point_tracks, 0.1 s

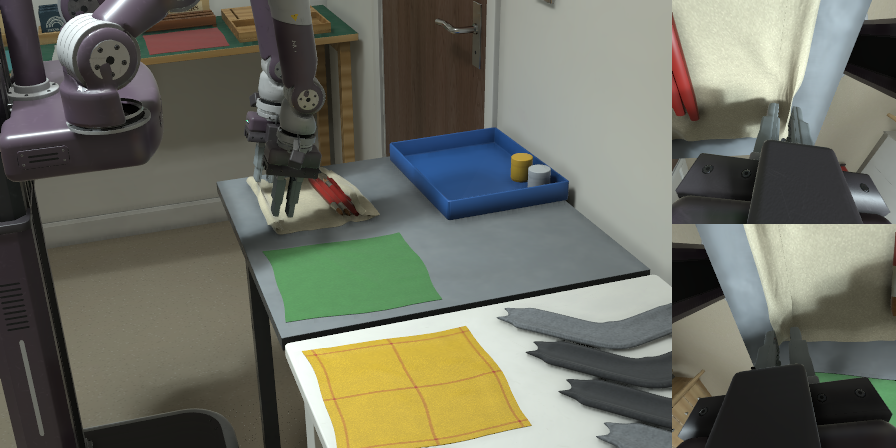R -98 -29 1741, -19 89 40, 95 6 31, 16. L -144 -98 1891, -16 93 34, -95 -6 -31, 15. Base. Camera 766, -5 -90 -43
0: (293.0, 147.0, 1.692)
1: (272.2, 206.6, 1.735)
2: (291.1, 208.0, 1.746)
10: (271.6, 116.3, 1.850)
11: (254.6, 173.4, 1.886)
12: (271.6, 174.6, 1.897)
base: (0.000, 0.000, 0.000)

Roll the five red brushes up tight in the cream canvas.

0: (300.1, 136.4, 1.694)
1: (280.9, 196.6, 1.738)
2: (299.8, 197.5, 1.748)
10: (279.8, 107.9, 1.847)
11: (263.4, 165.5, 1.884)
12: (281.8, 166.4, 1.895)
